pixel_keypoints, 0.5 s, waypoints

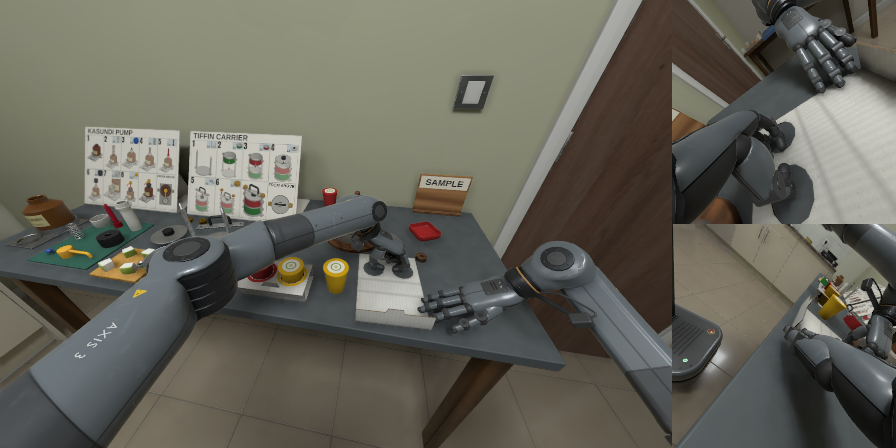R 307 233 517, 0 82 57, -99 -8 12, 29, tips 58 103 74, 33 142 97, 6 156 98, -22 144 98. L 148 133 649, 1 83 55, -100 3 -1, 8, tips 18 -30 106, 26 -65 108, 6 -44 74, -13 -40 65. Base. Camera 468, 0 -83 -55

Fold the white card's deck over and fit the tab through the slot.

R646602518639654511623652510t500500500i499496505m500480520r500499502 L556515487548563498555563497t502487495i499515493m500500494r500500494 B500500500
